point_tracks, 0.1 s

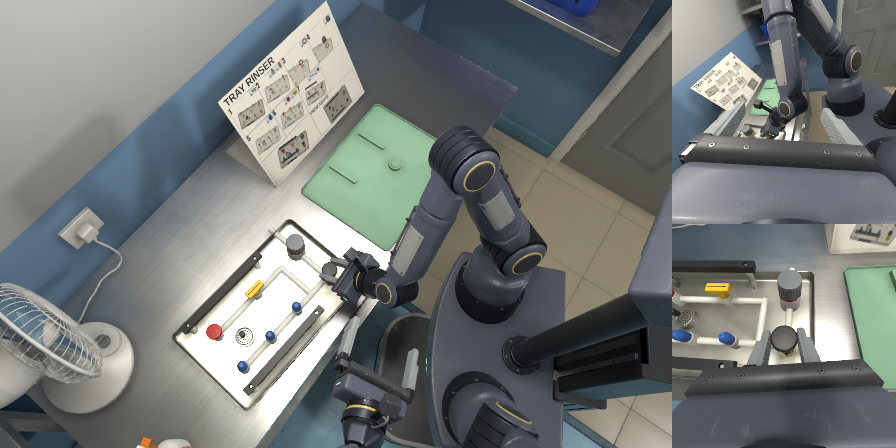R -14 110 1169, -62 -10 78, 55 -77 34, 36. L 81 200 831, 27 -69 67, 85 50 18, 110. Camera 1217, 2 -40 -92
0: (362.3, 278.4, 1.075)
1: (322.5, 278.2, 1.159)
2: (335.4, 259.6, 1.178)
10: (366.7, 406.6, 0.751)
11: (413.7, 357.3, 0.843)
12: (350.4, 322.5, 0.820)

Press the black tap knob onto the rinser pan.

0: (362.4, 278.8, 1.079)
1: (326.9, 272.6, 1.169)
2: (331.5, 265.9, 1.176)
10: (366.7, 406.5, 0.751)
11: (413.6, 357.3, 0.843)
12: (350.3, 322.5, 0.820)
